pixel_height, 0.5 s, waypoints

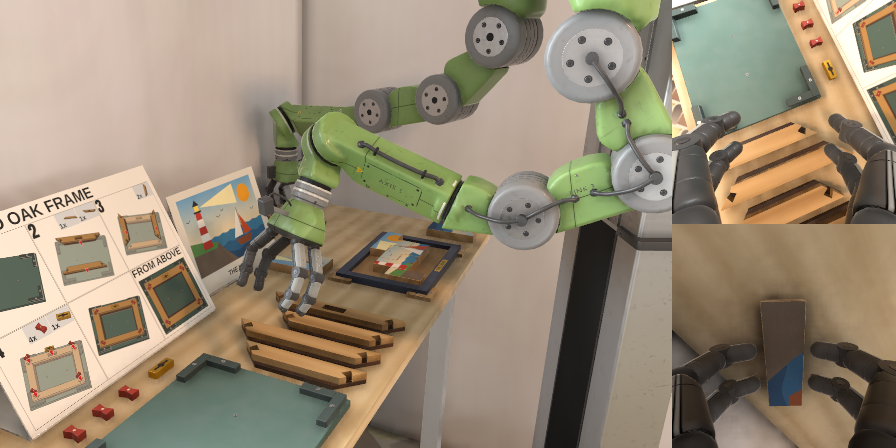R -121 555 1607, 0 100 -1, 52 0 -85, 48, tips 18 -32 131, 18 32 131, -18 32 131, -18 -32 130. L -89 438 888, -35 88 -32, -67 0 74, 91, tips 18 54 147, 18 -53 147, -18 -54 147, -18 54 147. Base. Camera 570, 1 34 94, 100 -2 0

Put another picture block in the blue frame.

R285214011500499500499t500500500i500500500m500499500r500500500 L271292133500500500501t500499500i500500500m500500500r500500500 B500500500
